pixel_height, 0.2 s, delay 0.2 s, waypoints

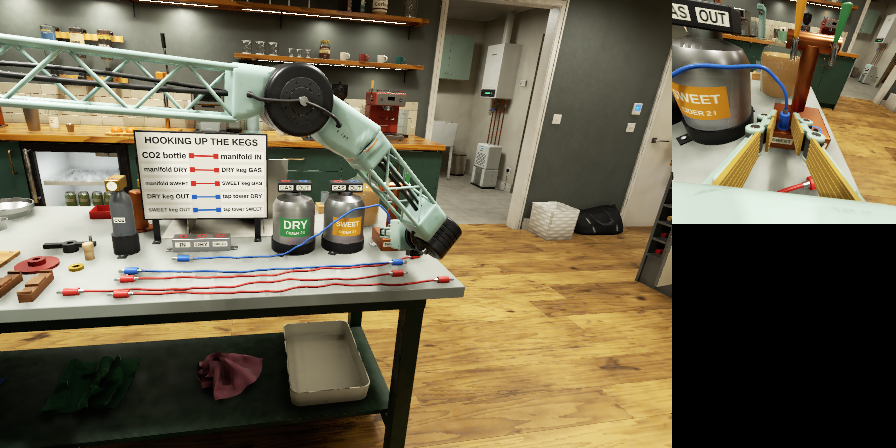R 200 428 1181, -18 32 93, 98 0 19, 31. Camera 497, 2 33 94, 100 -5 0

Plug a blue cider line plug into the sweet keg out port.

R391230082499500500500
